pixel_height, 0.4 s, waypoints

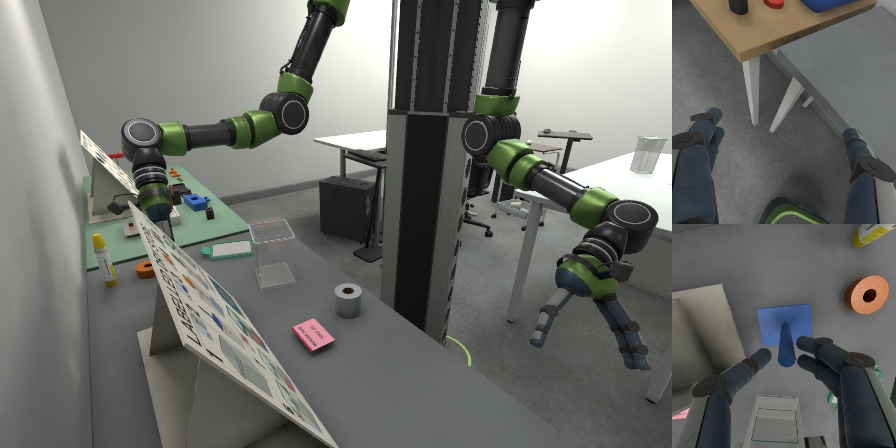R -367 345 666, 0 100 0, -51 0 86, 27, tips 0 -23 146, 12 22 146, -12 22 146. L 393 400 428, -22 72 -66, -97 -15 16, 126, tips 0 75 145, 12 -74 147, -12 -74 147. Base. Camera 457, 0 39 92, 100 1 0

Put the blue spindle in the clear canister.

R166250113500500500488t500505499i500498500m500498500 L586348057 B500500501
